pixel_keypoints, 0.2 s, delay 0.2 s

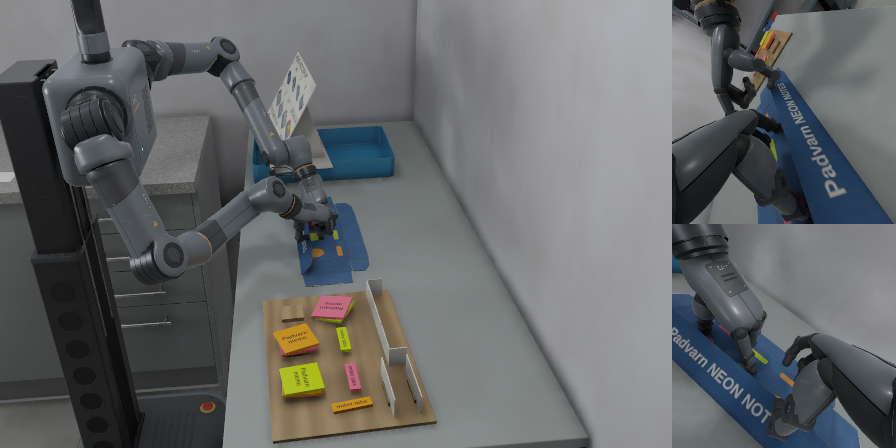R -47 31 1771, 13 76 64, 93 -32 19, 31, tips 17 15 109, 27 80 112, 6 44 74, -13 40 67. L -42 1 1888, 34 80 49, -20 -45 87, 71, tips 17 12 121, 29 -108 123, 6 -44 75, -13 -40 67. Base. Camera 909, -3 -88 -47

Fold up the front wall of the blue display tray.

R480468503476526503496516504t500499502i500500500m500500500r500500500 L468455505480498502484517509t501495501i500499499m500500500r500500500 B500500500
